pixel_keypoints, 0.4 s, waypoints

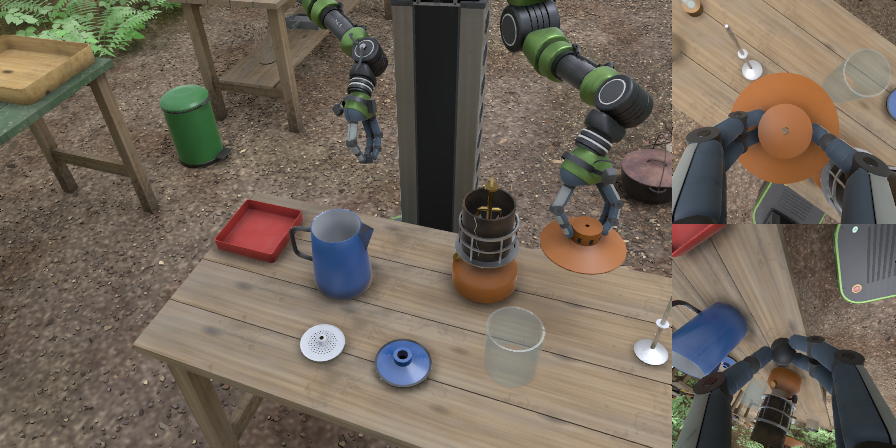R 75 -168 1424, 16 94 29, 62 -33 72, 18, tips 0 -20 144, 12 14 146, -12 15 146. L 470 7 1093, 15 95 29, -99 16 -1, 45, tips 0 34 145, 12 -28 146, -12 -29 147. Base. Camera 1002, -11 -74 -66

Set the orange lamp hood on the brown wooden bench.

R522323500527398504532394496t500516495i500491497m500484493 L743486565736575561759566565t500479495i500518495m500519495 B500500500
